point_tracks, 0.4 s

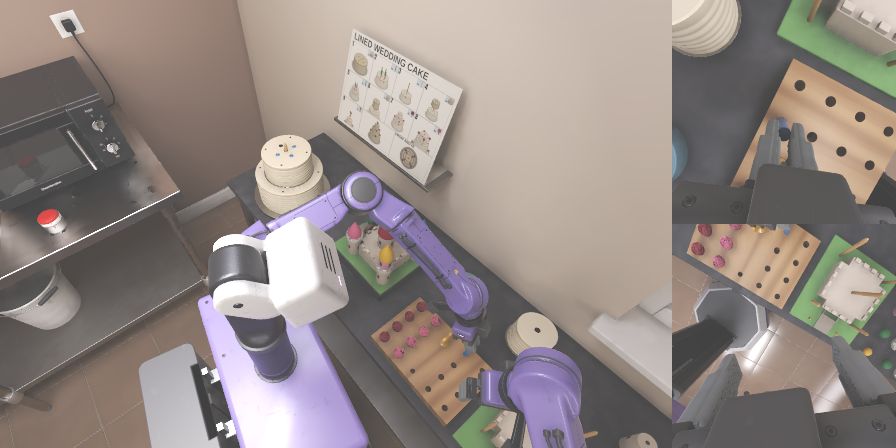R 283 315 663, 4 50 87, 98 15 -13, 94. L 359 315 970, 29 73 62, -59 65 -49, 12. Base. Camera 1073, -2 -61 -79
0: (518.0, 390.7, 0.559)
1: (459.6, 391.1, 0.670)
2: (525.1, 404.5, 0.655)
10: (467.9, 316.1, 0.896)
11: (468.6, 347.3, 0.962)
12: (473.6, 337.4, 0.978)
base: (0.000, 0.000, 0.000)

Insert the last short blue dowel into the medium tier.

0: (517.7, 390.8, 0.559)
1: (459.5, 391.1, 0.670)
2: (524.9, 404.5, 0.655)
10: (465.0, 282.2, 0.852)
11: (467.5, 315.0, 0.922)
12: (470.5, 308.6, 0.932)
